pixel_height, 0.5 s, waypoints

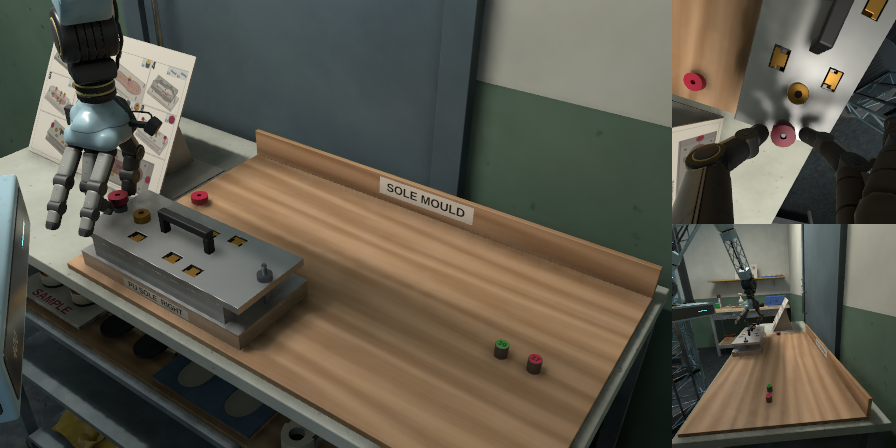R -373 609 1022, 0 100 0, -33 0 -95, 40, tips 0 -33 176, 30 125 157, 0 30 178, -30 124 157. Base. Camera 729, 0 55 84, 100 0 0

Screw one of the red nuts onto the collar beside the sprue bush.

R116193121500507500476t500507500i500500500m500493500r500500500 B500500500
